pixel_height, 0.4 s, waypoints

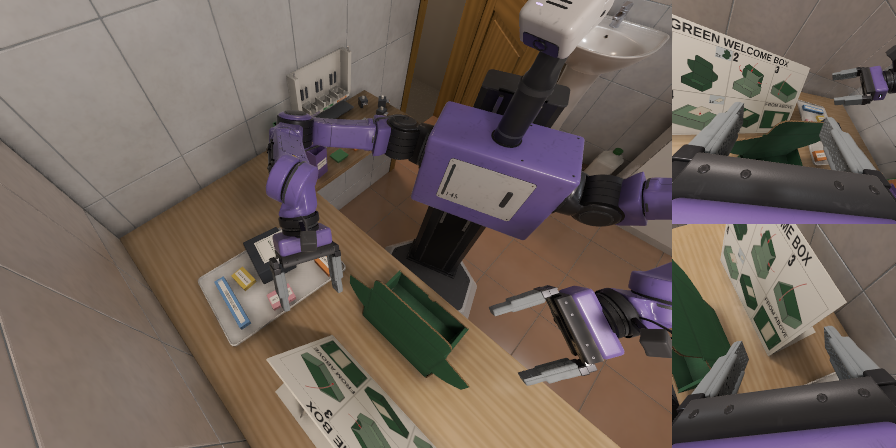R -55 540 207, 11 77 -63, -89 -20 -40, 94. L 266 494 108, -91 36 -20, -34 -37 86, 94. Base. Camera 844, -1 83 56, 100 2 0

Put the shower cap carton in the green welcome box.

R276283174539497502500 L513341350
